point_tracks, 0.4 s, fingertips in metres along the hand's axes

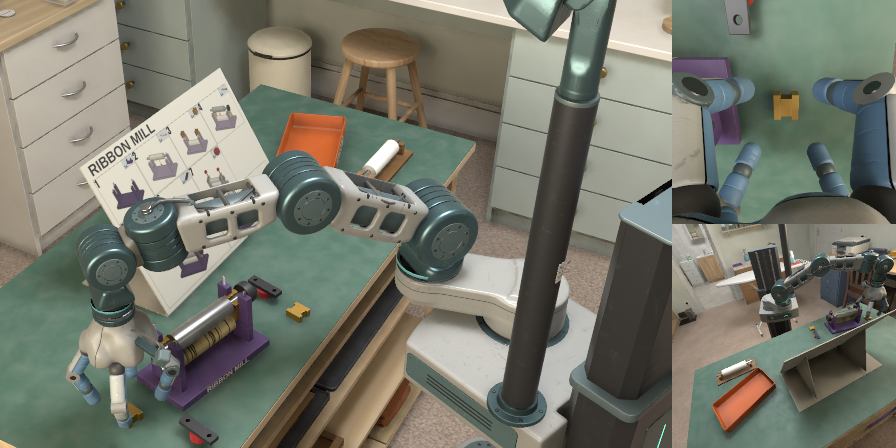R -317 256 1394, -2 81 59, -99 4 -10, 80, tips 0 -50 158, 49 0 158, 0 49 158, -49 0 158. Base. Camera 1090, 2 -81 -59
0: (116.8, 333.2, 1.324)
1: (159.4, 389.6, 1.399)
2: (92.4, 393.4, 1.390)
3 thumb: (0.000, -0.050, 0.158)
4 index: (0.049, 0.000, 0.158)
5 middle: (0.000, 0.049, 0.158)
6 ring: (-0.049, 0.000, 0.158)
base: (0.000, 0.000, 0.000)

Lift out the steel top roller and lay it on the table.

0: (128.1, 273.7, 1.292)
1: (178.5, 334.1, 1.368)
2: (95.5, 338.6, 1.357)
3 thumb: (0.000, -0.060, 0.158)
4 index: (0.060, 0.000, 0.158)
5 middle: (0.000, 0.061, 0.157)
6 ring: (-0.060, 0.000, 0.157)
